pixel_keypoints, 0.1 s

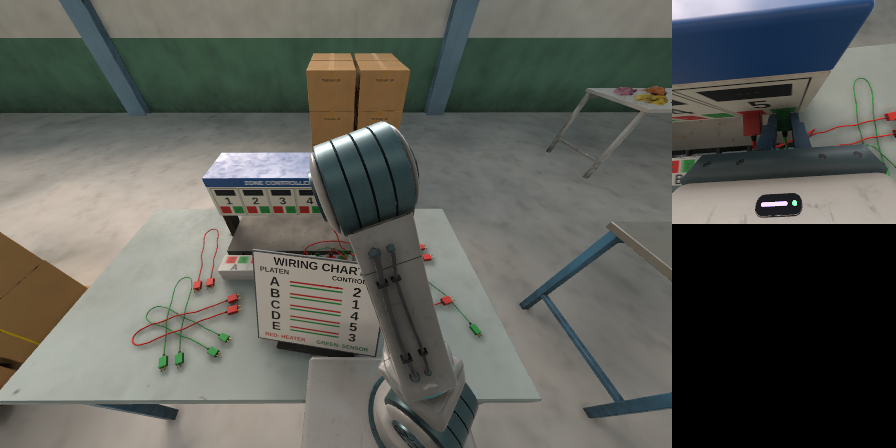R 26 -45 806, 0 18 98, 100 0 0, 19. Base. Camera 766, 0 -71 -70

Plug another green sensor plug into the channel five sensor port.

R507462514504476513508476513 B500500500
